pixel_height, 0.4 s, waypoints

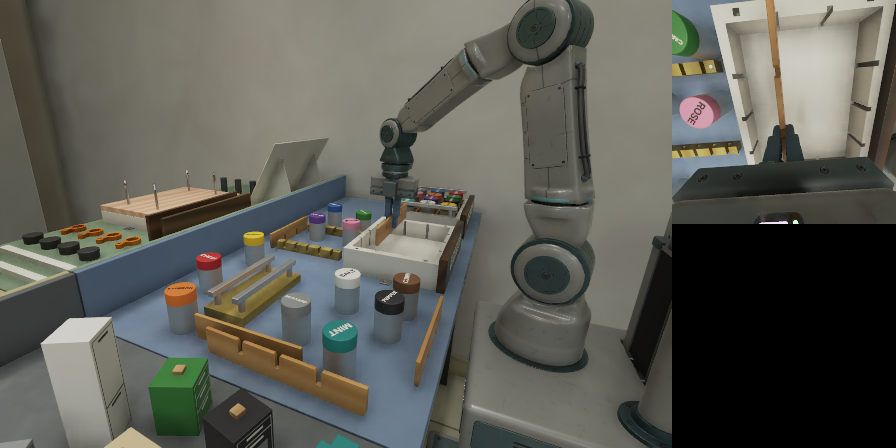R 148 265 864, -1 100 0, 91 1 -42, 5. Base. Camera 363, 0 30 95, 100 -2 0

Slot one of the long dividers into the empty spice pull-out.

R391228082500500500495 B500500500
